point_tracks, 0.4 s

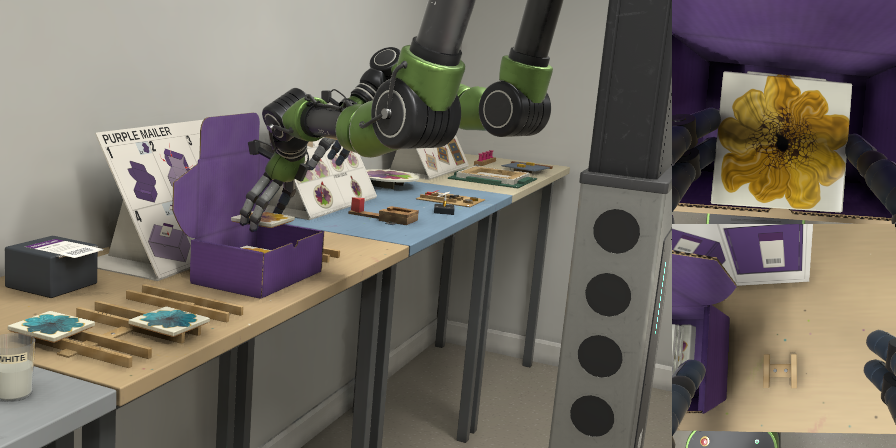R -24 -136 1938, -50 79 36, 37 -17 91, 116, tips 0 -67 146, 12 66 146, -12 66 146. L -137 -14 1745, -39 85 35, 44 -16 88, 85, tips 0 51 145, 12 -51 147, -12 -51 147. Base. Camera 491, 6 -97 -21
0: (352.6, 112.3, 1.895)
1: (311.3, 162.7, 1.876)
2: (335.8, 155.6, 2.000)
3: (0.000, -0.067, 0.146)
4: (0.012, 0.066, 0.146)
5: (-0.012, 0.066, 0.146)
10: (286.6, 161.0, 1.703)
11: (277.1, 211.5, 1.792)
12: (249.1, 220.0, 1.699)
13: (0.000, 0.051, 0.145)
14: (0.012, -0.051, 0.147)
15: (-0.012, -0.051, 0.147)
base: (0.000, 0.000, 0.000)

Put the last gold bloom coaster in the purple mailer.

0: (352.6, 112.2, 1.895)
1: (311.3, 162.6, 1.876)
2: (335.9, 155.6, 1.999)
5: (-0.012, 0.066, 0.147)
10: (283.0, 167.8, 1.708)
11: (271.8, 218.4, 1.790)
12: (247.7, 226.0, 1.711)
13: (0.000, 0.036, 0.145)
14: (0.012, -0.039, 0.147)
15: (-0.012, -0.039, 0.147)
